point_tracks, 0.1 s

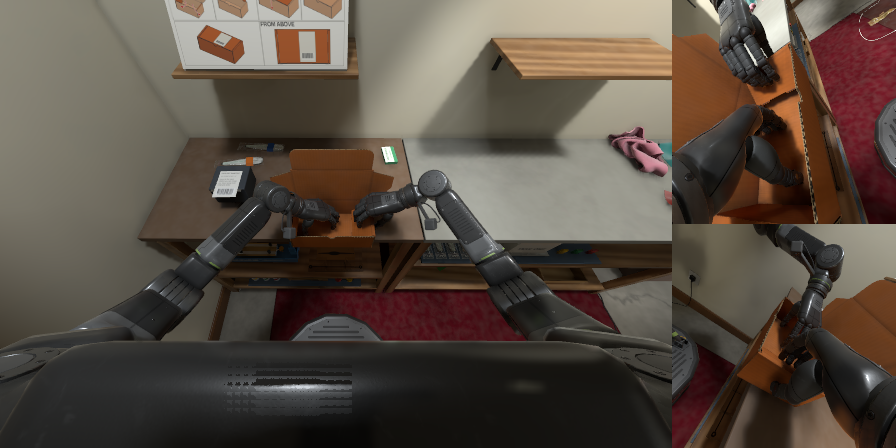R 100 1 696, -25 50 83, -97 -13 -22, 36, tips 15 22 125, 21 72 126, 4 73 126, -12 73 122, -28 75 109. L -52 16 731, 1 51 86, -96 26 -14, 77, tips 15 0 125, 21 -88 126, 4 -96 125, -13 -97 122, -28 -97 106. Base. Head 0 58. Camera 1411, 0 -52 -86
0: (383.7, 201.0, 0.597)
1: (375.5, 224.6, 0.702)
2: (358.5, 222.3, 0.690)
3: (0.015, 0.022, 0.125)
4: (0.021, 0.072, 0.126)
5: (0.004, 0.073, 0.126)
6: (-0.012, 0.073, 0.122)
7: (-0.028, 0.075, 0.109)
10: (316.1, 206.9, 0.628)
11: (304.6, 231.8, 0.724)
12: (333.4, 224.0, 0.738)
13: (0.015, 0.000, 0.125)
14: (0.021, -0.088, 0.126)
15: (0.004, -0.096, 0.125)
16: (-0.013, -0.097, 0.122)
17: (-0.028, -0.097, 0.106)
base: (0.000, 0.000, 0.000)
head: (0.000, 1.013)

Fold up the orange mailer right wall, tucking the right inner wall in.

0: (376.1, 204.0, 0.610)
1: (374.5, 226.5, 0.715)
2: (358.6, 225.8, 0.711)
3: (0.015, 0.026, 0.124)
4: (0.021, 0.068, 0.125)
5: (0.004, 0.072, 0.126)
6: (-0.012, 0.068, 0.122)
7: (-0.027, 0.069, 0.109)
10: (315.7, 211.4, 0.641)
11: (303.2, 235.7, 0.736)
12: (333.2, 227.8, 0.752)
13: (0.015, 0.002, 0.125)
14: (0.021, -0.095, 0.125)
